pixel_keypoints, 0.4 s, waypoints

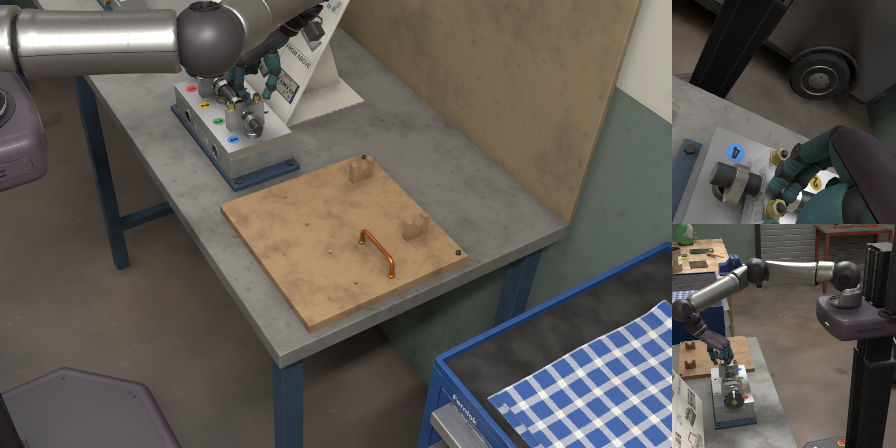R -146 -240 1490, -4 72 69, -96 16 -22, 20, tips 15 29 124, 24 64 125, 7 64 125, -10 40 66, -21 39 59. Base. Camera 971, 3 -73 -69

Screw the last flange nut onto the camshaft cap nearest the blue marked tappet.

R418220500427304499414306501t500508500i500492500m500491500r500500499l501500500 B500500500
